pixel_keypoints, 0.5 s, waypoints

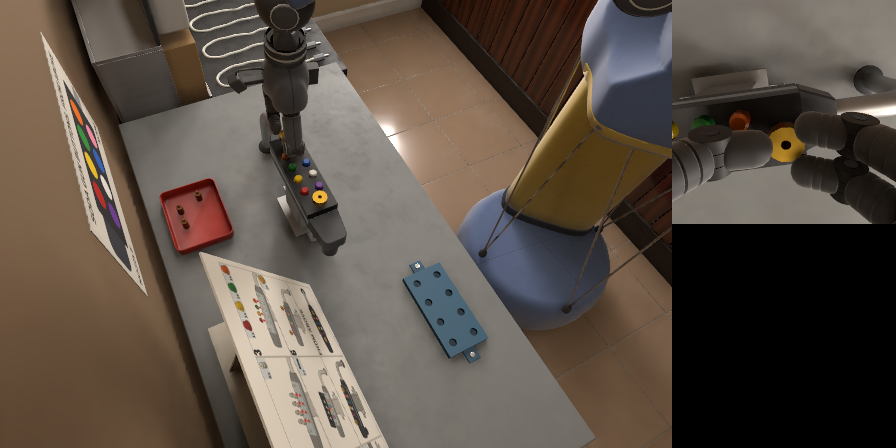R -88 -155 789, -9 48 87, -25 -86 45, 12, tips 0 -19 158, 15 16 160, -15 16 160. Base. Camera 769, 6 -50 -86

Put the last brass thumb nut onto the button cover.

R449292501445373505454364497t500506498i500494497m500493497 B500500500
